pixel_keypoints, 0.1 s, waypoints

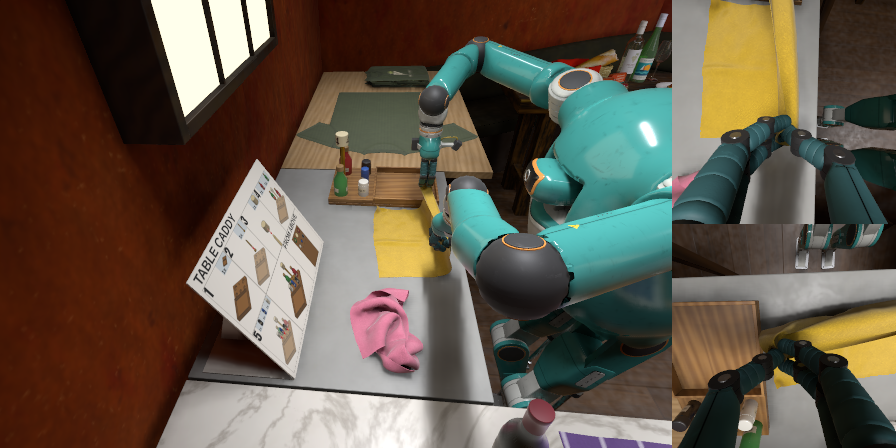R 254 -120 1100, 5 79 61, -10 61 -79, 0, tips 0 -9 145, 12 2 147, -12 0 147. L 258 45 918, 9 41 91, 99 1 -10, 0, tips 0 4 145, 12 -1 147, -12 -4 148. Base. Camera 711, -4 -79 -61

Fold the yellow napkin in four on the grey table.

R572385518569438517569444517t500515493i500488494m500489494 L592498519589530517581529517t500486493i500511495m500515493 B500500500
